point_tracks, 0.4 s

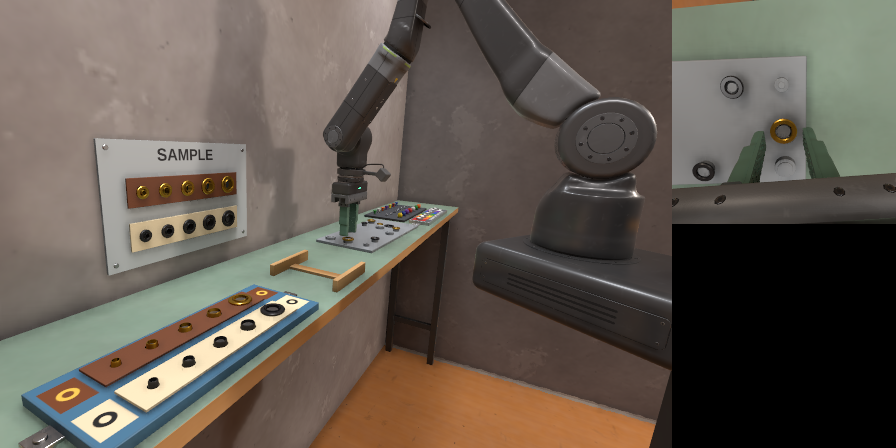R 31 13 882, -4 98 22, -46 17 -87, 38. Base. Camera 244, 5 -98 -22
0: (349.8, 180.7, 0.856)
1: (352.1, 226.2, 0.908)
2: (342.1, 230.5, 0.857)
base: (0.000, 0.000, 0.000)

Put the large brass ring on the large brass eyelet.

0: (349.8, 185.4, 0.859)
1: (352.1, 230.5, 0.910)
2: (342.2, 235.0, 0.859)
